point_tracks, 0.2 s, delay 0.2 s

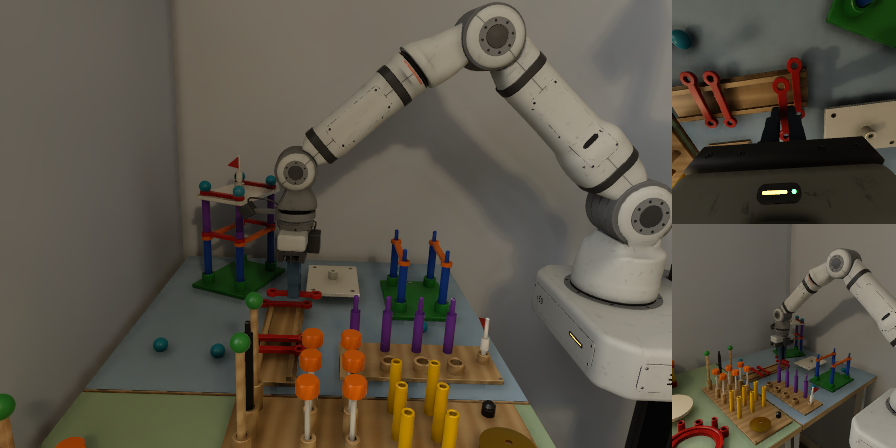R -77 120 898, -4 96 29, 4 -29 96, 11. Camera 433, 4 -96 -29
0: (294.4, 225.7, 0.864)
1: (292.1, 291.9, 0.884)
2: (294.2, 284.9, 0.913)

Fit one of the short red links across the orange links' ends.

0: (344.2, 191.1, 0.901)
1: (341.2, 254.2, 0.927)
2: (341.3, 250.5, 0.946)
